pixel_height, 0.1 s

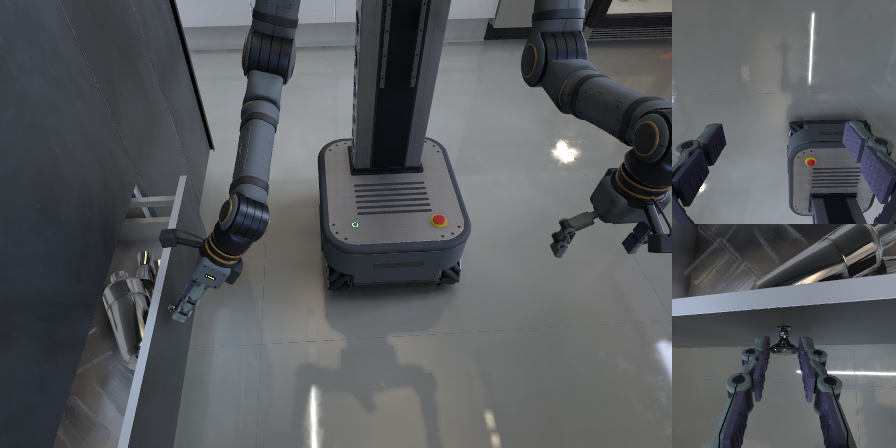R -278 731 426, -57 78 -24, -6 26 96, 28. L 408 579 436, 0 100 0, -100 0 -6, 106. Camera 860, 0 76 65, 100 0 0

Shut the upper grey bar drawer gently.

R165304129500501505490 L591250281
